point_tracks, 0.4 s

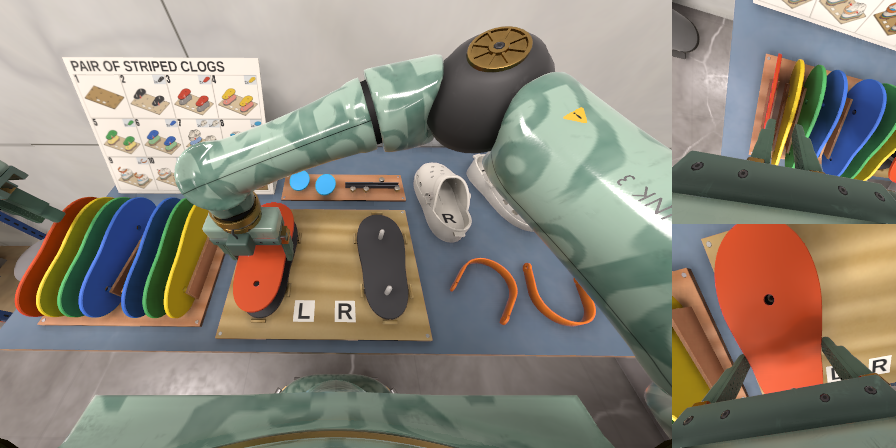R -147 59 445, 0 57 82, 100 0 0, 99. L -514 -16 395, 7 50 86, 100 -3 -6, 24. Base. Head 0 55. Camera 457, 0 -57 -82
0: (240.3, 216.5, 0.347)
1: (231.4, 252.3, 0.445)
2: (290.9, 252.6, 0.445)
10: (-67.6, 164.7, 0.291)
11: (54.7, 213.4, 0.393)
12: (31.7, 214.3, 0.396)
base: (0.000, 0.000, 0.000)
head: (0.001, 0.960)

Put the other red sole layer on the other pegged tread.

0: (240.6, 216.8, 0.346)
1: (231.8, 252.5, 0.444)
2: (290.8, 252.8, 0.445)
10: (-76.2, 168.4, 0.293)
11: (44.5, 216.1, 0.397)
12: (19.7, 215.9, 0.398)
